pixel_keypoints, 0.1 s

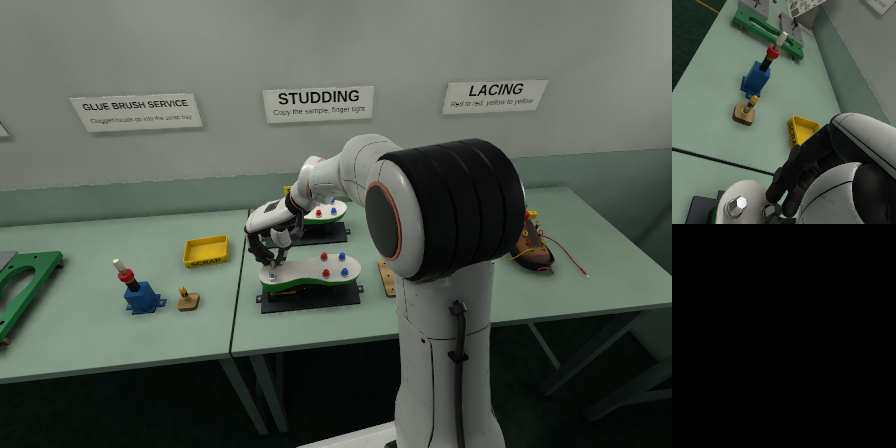R -167 90 824, 0 74 67, -96 -18 19, 10, tips 21 50 177, 33 84 178, 9 80 178, -14 57 94, -31 56 84. Base. Camera 761, 0 -75 -67

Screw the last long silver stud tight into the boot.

R430499501440550502433548499t500505500i500495500m500494500r500500499l500500500 B500500500
